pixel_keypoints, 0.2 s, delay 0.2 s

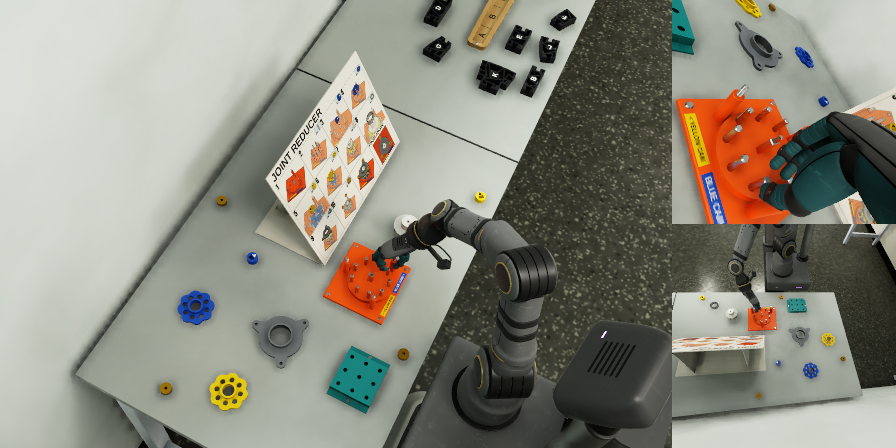R 124 96 1729, -5 51 86, -100 2 -7, 14, tips 13 26 104, 17 53 105, 3 53 105. Base. Camera 1598, 4 -50 -86

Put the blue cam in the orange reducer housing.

R529522472533564473515559475t500500500i500500500m500500500 B500500500
